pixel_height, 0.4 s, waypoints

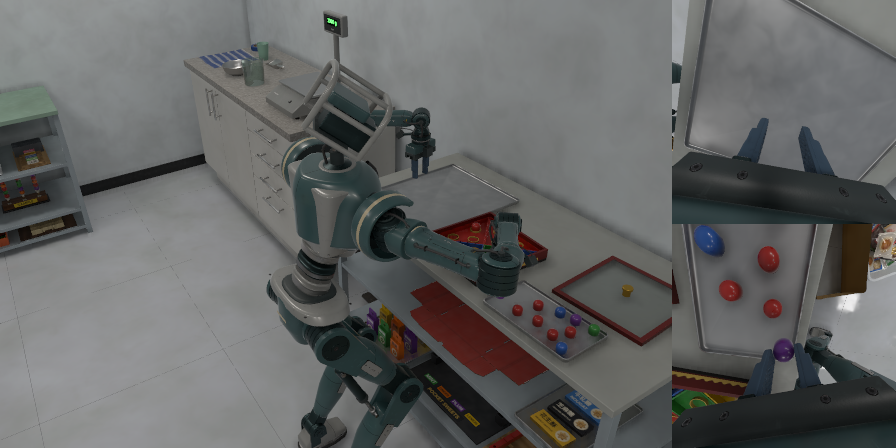R 412 1045 1343, 1 100 -1, -61 0 -79, 28. L 260 986 1961, 1 100 0, 75 -1 66, 43. Base. Camera 1118, -2 52 85, 100 5 0

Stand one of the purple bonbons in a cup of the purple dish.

R481261092501554499498 L419172132 B500500500
